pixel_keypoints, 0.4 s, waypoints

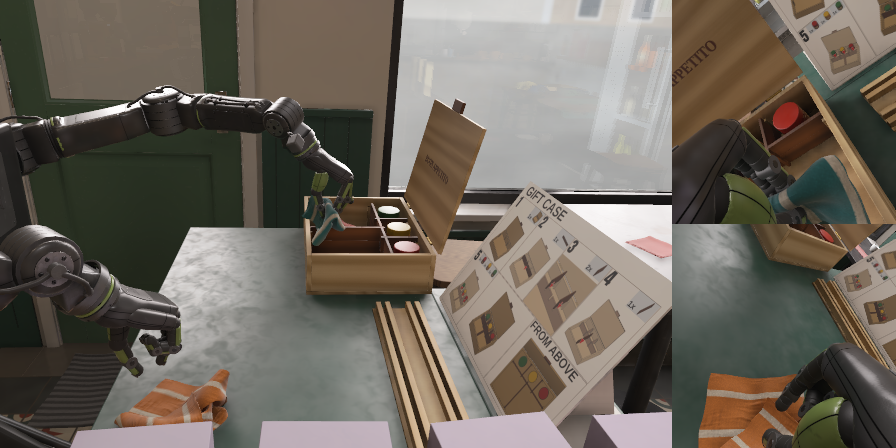R -254 188 685, -4 92 39, 72 -25 65, 8, tips 15 30 124, 16 63 125, 6 44 74, -10 40 66, -22 39 60. L -5 -24 1065, -4 93 38, -99 1 -13, 2, tips 16 -28 124, 22 -44 124, 4 -46 125, -12 -47 122, -28 -90 109. Base. Camera 1347, 4 -92 -38

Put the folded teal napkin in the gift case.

R304589500302711498325696502t501499500i500500500m500499499r500500500l500500500 L516415530510495530518495529t501486496i497506497m500504498l500500500 B500500500
